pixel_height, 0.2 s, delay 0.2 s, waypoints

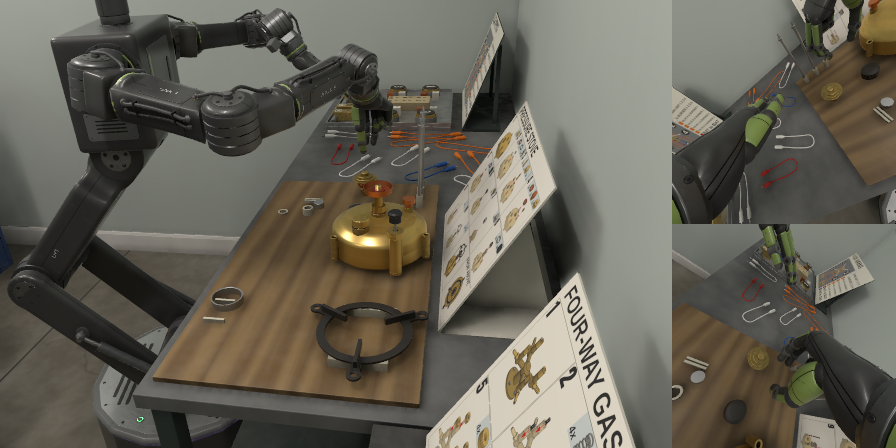R 44 440 1219, 0 100 0, 31 0 95, 37, tips 15 21 124, 24 73 125, 6 73 125, -10 40 66, -21 39 59. L -65 416 1436, -5 100 1, -98 -5 19, 29, tips 55 -104 74, 27 -143 97, 5 -153 102, -17 -145 97, -40 -123 85. Base. Camera 601, -3 46 89, 100 5 0

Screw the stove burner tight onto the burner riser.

R363152117500466500501t500500500i500501500m500500500r500500500l500500500 L318107185500501500499t500500500i500500500r500499499l500500500 B500500500
